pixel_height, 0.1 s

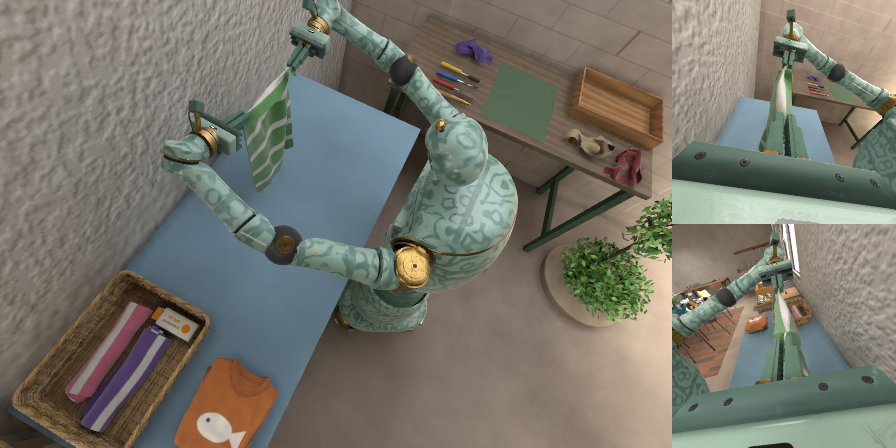R -46 666 820, -48 24 -85, -87 0 49, 5. L -163 664 606, 48 25 84, 87 -1 -49, 5. Base. Camera 1148, 11 90 43, 99 -12 0

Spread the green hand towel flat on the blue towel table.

R292064482500500500495 L241116484500500500501 B501499528
